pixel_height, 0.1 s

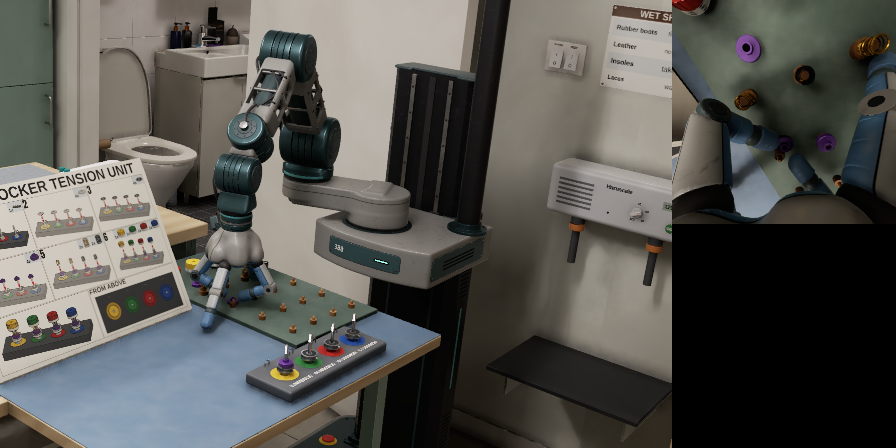R -138 716 1669, 1 100 2, 96 0 -28, 22, tips 0 -21 128, 124 0 138, 0 20 127, -124 0 139. Base. Camera 722, 3 31 95, 100 -9 0

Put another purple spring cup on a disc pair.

R231305003500500500501t500500500i500500500m500500500r500500500 B500500500
